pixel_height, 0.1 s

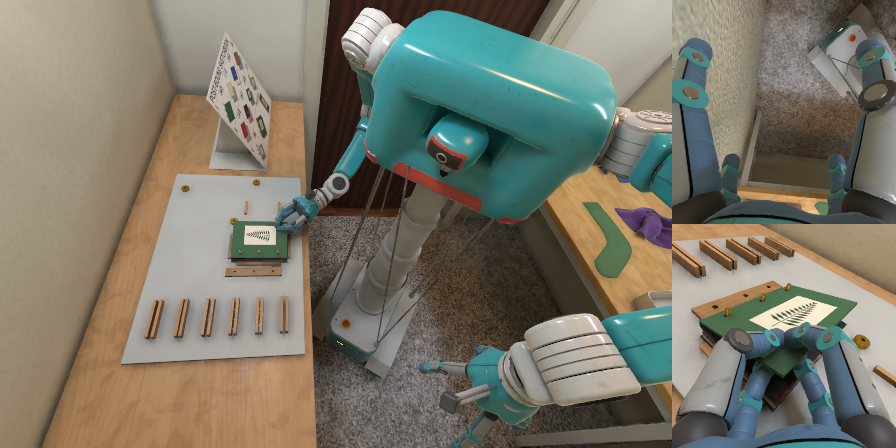R -63 735 523, -73 21 -65, -49 50 71, 2, tips 0 -7 122, 8 0 120, 0 9 120, -8 0 122. L 268 495 75, 0 100 0, -87 0 49, 126, tips 0 73 123, 73 0 123, 0 -73 123, -73 0 123. Base. Camera 793, 11 79 60, 99 -13 0

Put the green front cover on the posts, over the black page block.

R278227058500500500498t500500501i499500500m500499500r501500500 L469394298 B500500500
